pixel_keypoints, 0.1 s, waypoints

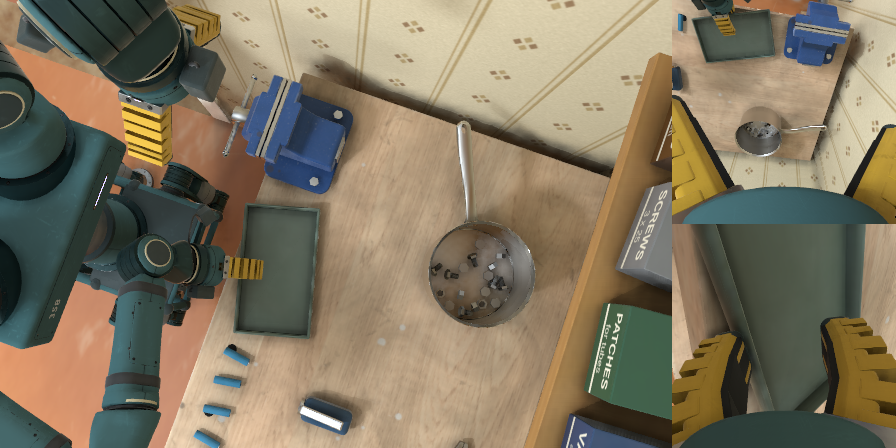R -166 80 1062, 67 12 73, 74 1 -68, 46. L -146 -125 553, 1 9 100, 34 -94 8, 87. Camera 1985, -1 -8 -100

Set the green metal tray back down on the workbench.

R355559486398564489421567496 L299225501365220501323383500
